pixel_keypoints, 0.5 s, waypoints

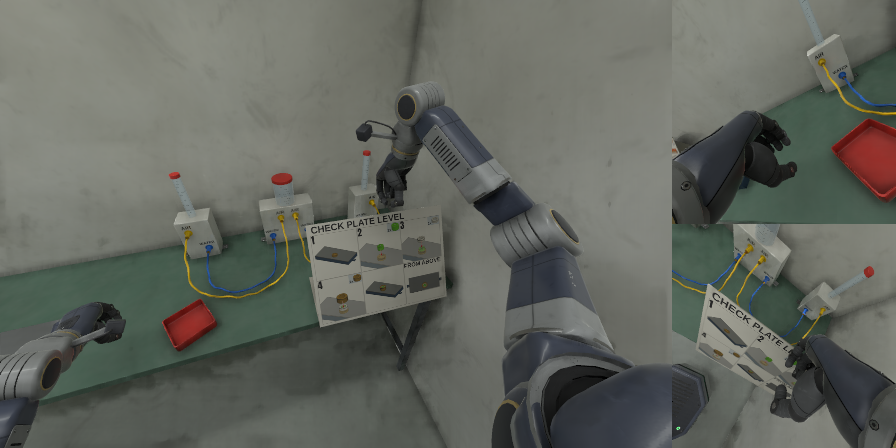R 134 -40 590, 11 97 22, -23 -19 95, 17, tips 16 24 107, 17 69 107, 7 43 74, -10 40 66, -22 39 60. L -528 246 570, -11 55 83, 53 74 -42, 26, tips 15 -26 125, 21 -67 125, 4 -67 125, -13 -68 121, -27 -69 109. Base. Camera 664, 0 -79 -61

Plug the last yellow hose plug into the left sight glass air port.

R550400499563479439545470554t500465517i502536517m497555552r496543557l497524546 L240635500281663503278641497t500500500i500500500m500500500r500500500l500500500 B500500500
